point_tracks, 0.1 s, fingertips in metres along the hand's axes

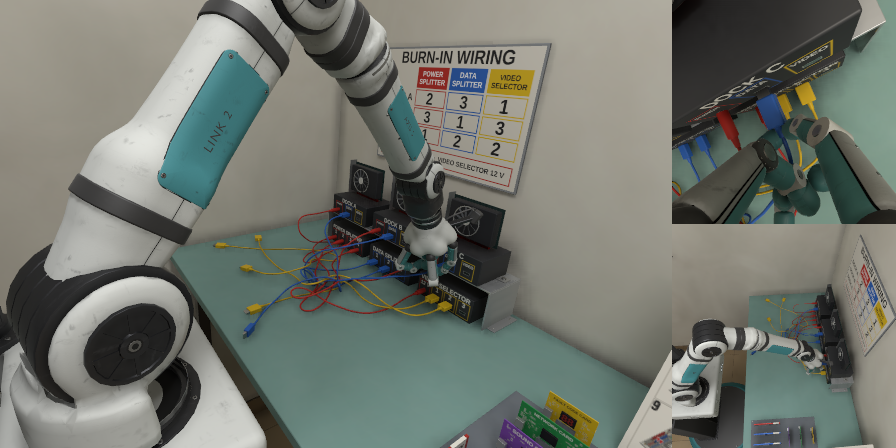R 220 100 851, 27 72 64, -68 61 -40, 39, tips 0 28 100, 8 -1 146, 16 22 108, -16 22 108, -8 -2 147. Base. Camera 1305, 6 -93 -36
0: (427.6, 229.4, 0.775)
1: (441.7, 259.3, 0.863)
2: (426.3, 276.8, 0.839)
3 thumb: (0.000, 0.028, 0.100)
4 index: (0.008, -0.001, 0.146)
5 middle: (0.016, 0.022, 0.108)
6 ring: (-0.016, 0.022, 0.108)
7 little: (-0.008, -0.002, 0.147)
base: (0.000, 0.000, 0.000)

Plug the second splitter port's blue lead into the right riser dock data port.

0: (430.4, 227.5, 0.777)
1: (444.1, 257.5, 0.865)
2: (429.0, 274.8, 0.842)
4 index: (-0.005, -0.002, 0.138)
7 little: (0.004, 0.000, 0.138)
